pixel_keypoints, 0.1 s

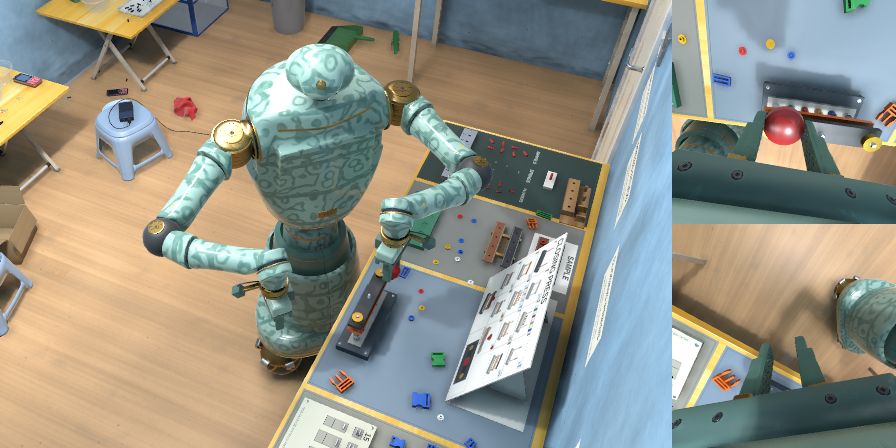R -146 237 1643, -1 69 73, -38 -67 63, 27. L 141 117 1685, 0 67 74, -48 65 -59, 42. Base. Camera 1479, 1 -68 -73

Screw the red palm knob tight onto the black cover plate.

R438596500 L545538487538595489546573486 B500500500
